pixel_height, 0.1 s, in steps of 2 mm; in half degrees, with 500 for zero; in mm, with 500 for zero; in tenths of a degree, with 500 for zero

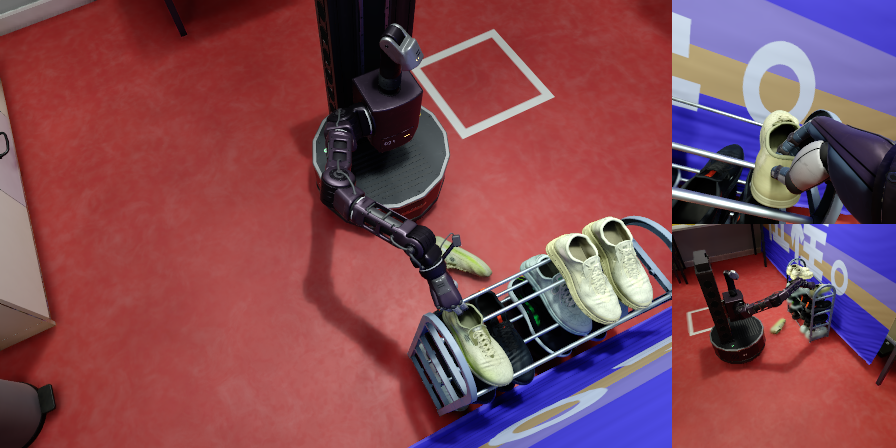R 229 1145 308, 45 88 -15, 17 -25 -95, 0, tips 13 30 103, 19 45 105, 5 41 104, -9 36 47, -18 35 43. Base. Camera 1743, -6 90 42, 100 7 0

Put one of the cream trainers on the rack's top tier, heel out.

R461305299503500502499t500528485i497485492m498482487r500500500l500500500 B500500500
